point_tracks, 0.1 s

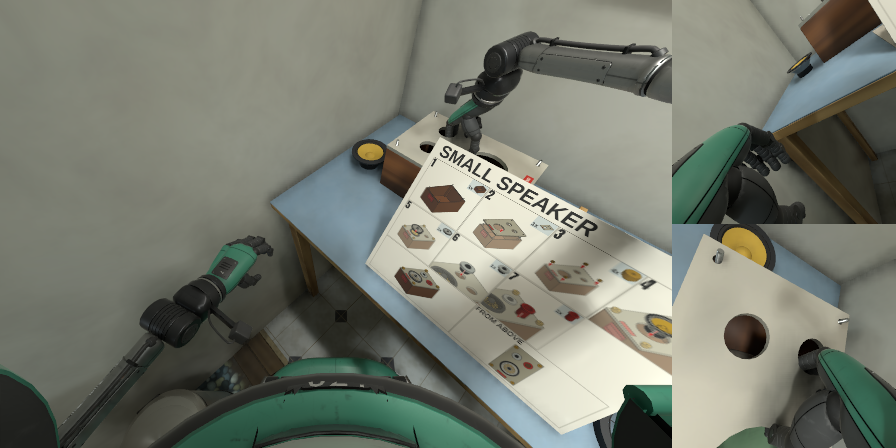R 314 -174 613, 31 79 53, -29 -46 84, 30, tips 15 22 123, 23 69 123, 8 64 123, -10 43 55, -22 42 50. L -172 95 582, 15 19 97, -34 93 -13, 46, tips 15 -17 124, 21 -77 125, 4 -77 125, -13 -77 121, -27 -79 109. Base. Head 0 50. Camera 528, -1 -56 -83
0: (460.6, 101.0, 0.549)
1: (470.5, 154.5, 0.592)
2: (455.9, 150.0, 0.634)
3: (0.015, 0.022, 0.123)
4: (0.023, 0.069, 0.123)
5: (0.008, 0.064, 0.123)
6: (-0.010, 0.043, 0.055)
7: (-0.022, 0.042, 0.050)
10: (232.6, 261.8, 0.466)
11: (255.6, 277.3, 0.578)
12: (266.3, 250.5, 0.586)
13: (0.015, -0.017, 0.124)
14: (0.021, -0.077, 0.125)
15: (0.004, -0.077, 0.125)
16: (-0.013, -0.077, 0.121)
17: (-0.027, -0.079, 0.109)
base: (0.000, 0.000, 0.000)
head: (-0.002, 0.872)

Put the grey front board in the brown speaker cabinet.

0: (460.8, 101.2, 0.549)
1: (471.2, 154.9, 0.590)
2: (455.6, 150.1, 0.635)
3: (0.016, 0.020, 0.123)
4: (0.023, 0.071, 0.123)
5: (0.008, 0.067, 0.123)
7: (-0.021, 0.042, 0.051)
10: (232.6, 261.8, 0.466)
11: (255.5, 277.4, 0.578)
12: (266.3, 250.5, 0.586)
14: (0.021, -0.078, 0.126)
15: (0.004, -0.078, 0.125)
17: (-0.028, -0.079, 0.109)
